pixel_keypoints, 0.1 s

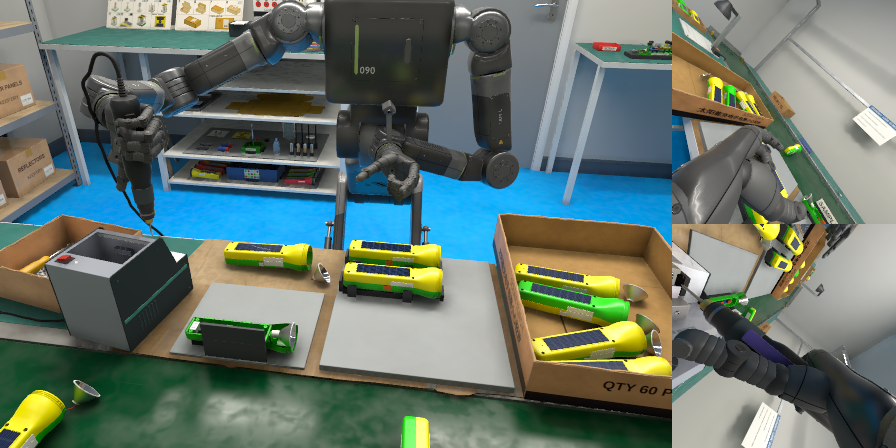R -325 -101 748, -1 53 -85, 99 10 5, 20, tips 120 -2 27, 20 36 83, 5 31 82, -14 37 82, -27 34 82. L 91 -80 959, -57 45 -69, -82 -29 49, 54, tips 15 1 124, 15 -94 125, 6 -43 74, -10 -40 66, -21 -39 59. Camera 1322, 1 -87 -50

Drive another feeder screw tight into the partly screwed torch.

R314359500276401501300405501t500500501i500498493m500498495r499501495l499498495 L574405500530431499561444502t500500500i500500500m499500500r500500500l500500500
